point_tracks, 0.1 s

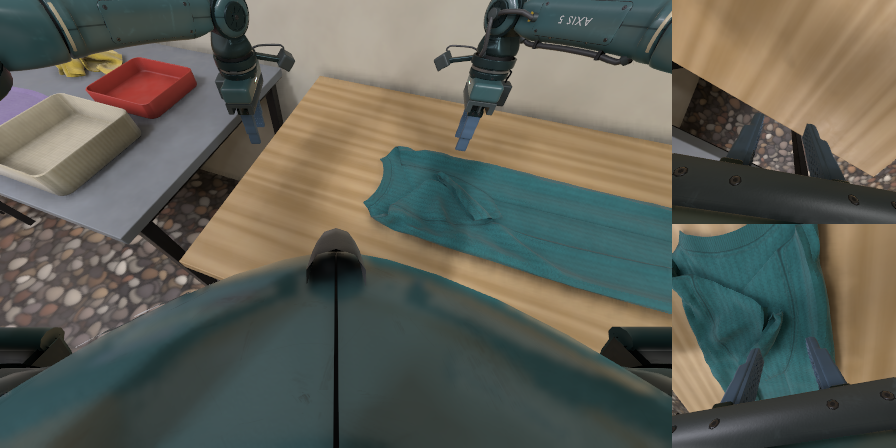R 270 -184 550, -3 70 72, 31 -67 67, 50. L -171 -205 556, -1 54 84, 0 84 -54, 46. Base. Head 0 57. Camera 1277, 0 -54 -84
0: (486.0, 75.0, 0.464)
1: (461.3, 144.8, 0.526)
2: (460.5, 130.1, 0.573)
10: (239.0, 71.2, 0.455)
11: (253.5, 138.6, 0.539)
12: (258.6, 119.1, 0.574)
base: (0.000, 0.000, 0.000)
head: (0.000, 1.001)

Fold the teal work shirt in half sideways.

0: (480.9, 74.1, 0.465)
1: (452.8, 142.6, 0.532)
2: (457.8, 128.5, 0.575)
10: (255.3, 78.0, 0.446)
11: (269.7, 145.6, 0.529)
12: (270.2, 125.7, 0.565)
head: (0.001, 0.998)
